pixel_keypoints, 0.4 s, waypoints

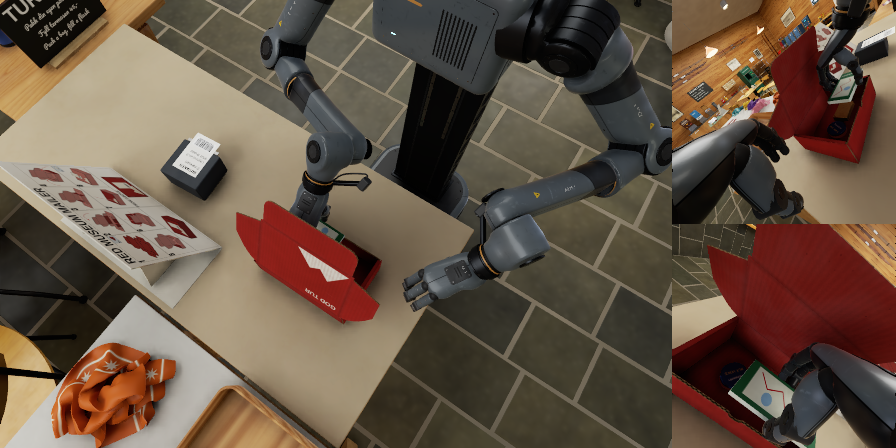R -51 16 953, 5 35 94, -56 79 -26, 53, tips 17 8 124, 26 77 125, 6 77 125, -15 77 121. L 185 126 851, -13 40 91, 92 -29 26, 54, tips 17 -12 124, 27 -82 125, 6 -82 124, -16 -82 121. Base. Camera 1821, -4 -35 -93

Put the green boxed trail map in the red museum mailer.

R480526538491535531477564535t501515499i499492499m500495499r500498499 L609563500603581499574598501t500501500i500501500m500499500r500500500 B500500499
